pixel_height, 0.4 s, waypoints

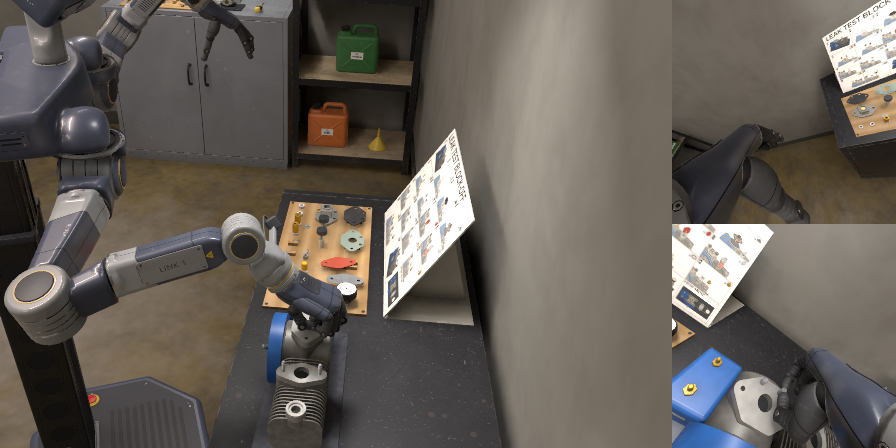R 6 754 811, 7 100 0, 99 -7 -7, 0, tips 17 36 106, 19 54 108, 7 44 67, -10 42 60, -21 40 54. L -258 528 1593, 0 100 0, -95 0 -32, 96, tips 15 12 123, 21 -106 124, 4 -106 125, -13 -107 122, -28 -104 102. Base. Camera 887, 2 55 84, 100 -4 0

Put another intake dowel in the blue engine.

R320332131t500503499i501496498m500501500r500500499l500500500 L226054359500500500500 B500500500
